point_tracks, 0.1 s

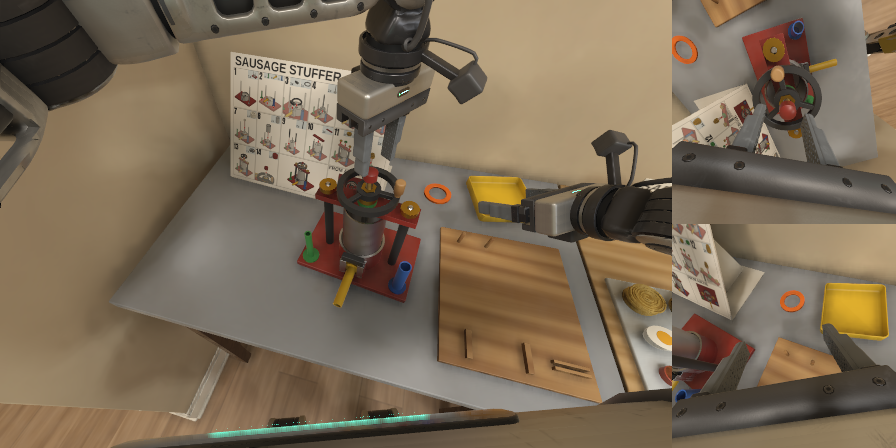R 305 -40 469, -23 -18 96, 95 -25 18, 90. L 57 -95 387, 0 59 81, -77 52 -38, 44. Base. Head -4 54. Camera 530, 0 -59 -81
0: (586.4, 209.2, 0.354)
1: (482.4, 207.4, 0.459)
2: (534.9, 193.0, 0.479)
10: (388.2, 70.0, 0.291)
11: (358.3, 166.9, 0.375)
12: (389.7, 148.2, 0.400)
base: (0.000, 0.000, 0.000)
head: (-0.069, 0.936)

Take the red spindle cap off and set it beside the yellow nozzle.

0: (586.2, 209.4, 0.354)
1: (482.4, 207.6, 0.459)
2: (534.8, 193.2, 0.479)
10: (388.0, 69.9, 0.291)
11: (358.1, 166.8, 0.375)
12: (389.6, 148.2, 0.400)
